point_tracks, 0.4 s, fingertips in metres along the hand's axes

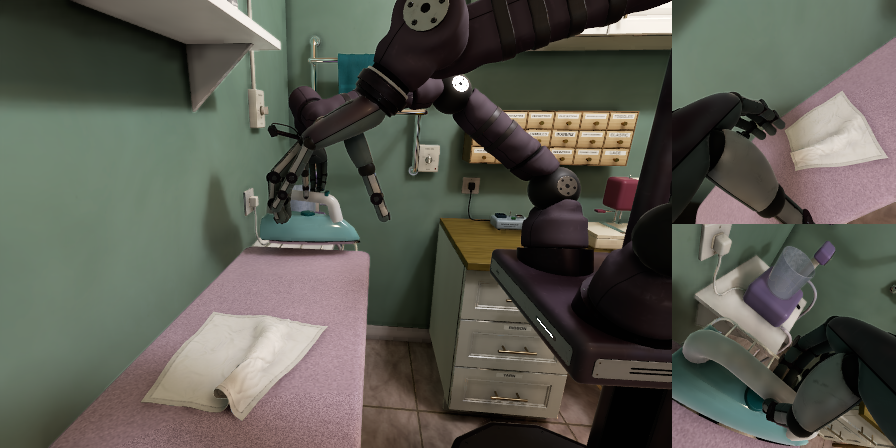R -81 -86 1017, 0 99 17, 4 -17 99, 23, tips 17 25 140, 21 63 141, 4 62 141, -13 59 135, -27 58 121. L -2 -15 486, 0 96 29, 100 3 -8, 114, tips 15 24 137, 21 -109 141, 4 -109 141, -13 -110 136, -28 -111 118. Camera 1264, 1 -96 -29
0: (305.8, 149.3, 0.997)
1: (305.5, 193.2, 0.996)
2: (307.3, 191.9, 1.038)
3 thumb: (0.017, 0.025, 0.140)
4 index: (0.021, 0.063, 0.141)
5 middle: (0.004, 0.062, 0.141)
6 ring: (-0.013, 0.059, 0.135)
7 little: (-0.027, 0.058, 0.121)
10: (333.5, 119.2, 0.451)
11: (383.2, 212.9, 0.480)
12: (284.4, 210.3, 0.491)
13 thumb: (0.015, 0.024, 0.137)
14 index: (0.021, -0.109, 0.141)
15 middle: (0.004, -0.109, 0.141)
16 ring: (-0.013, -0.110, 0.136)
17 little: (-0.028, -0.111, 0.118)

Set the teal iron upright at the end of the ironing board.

0: (306.5, 149.4, 1.098)
1: (306.9, 189.0, 1.105)
2: (307.6, 188.3, 1.133)
3 thumb: (0.017, 0.063, 0.124)
4 index: (0.019, 0.038, 0.131)
5 middle: (0.004, 0.048, 0.134)
6 ring: (-0.012, 0.055, 0.134)
10: (333.8, 119.2, 0.451)
11: (383.4, 212.8, 0.481)
12: (284.6, 210.2, 0.491)
